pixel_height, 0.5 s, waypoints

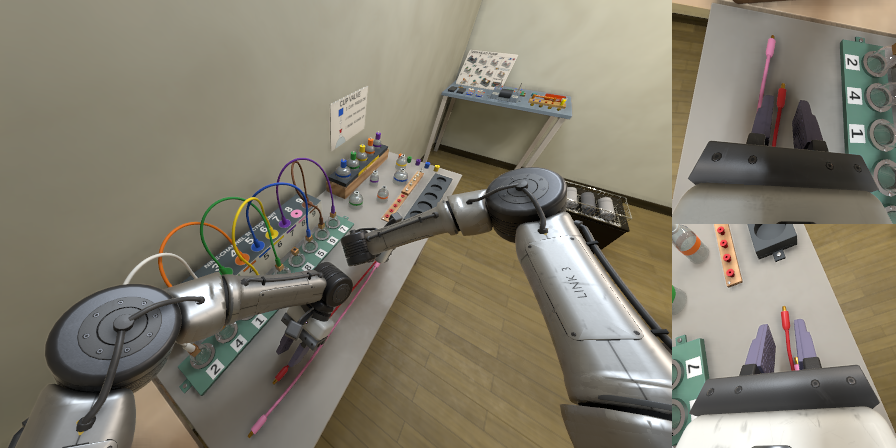R 153 543 432, 57 60 57, 70 0 -71, 27. L -98 545 132, -50 60 -62, -78 0 63, 27. Base. Camera 604, 0 73 69, 100 0 0

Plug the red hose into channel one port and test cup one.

R389244020501499499500 L282368021498501501500 B500500500
